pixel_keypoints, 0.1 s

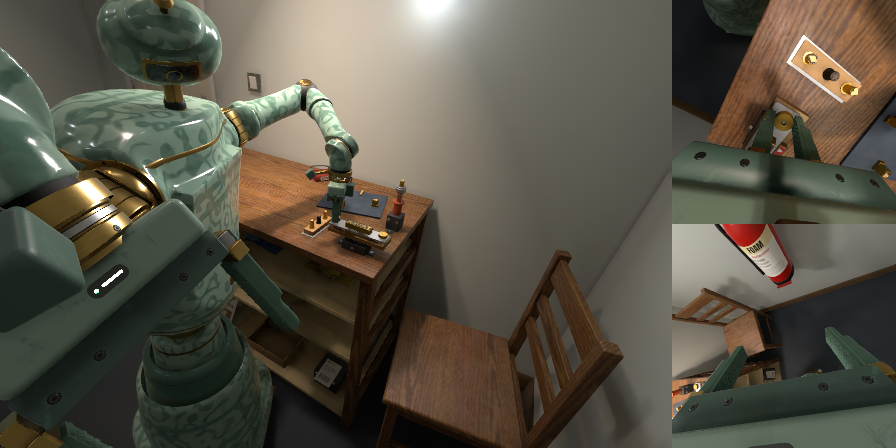R -73 112 206, 53 76 38, -48 63 -60, 110. L 1 -24 926, -7 86 50, 18 -48 86, 25. Base. Camera 532, 6 -86 -50

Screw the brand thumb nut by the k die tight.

R248556503 L502432500503481504497492497 B500500500
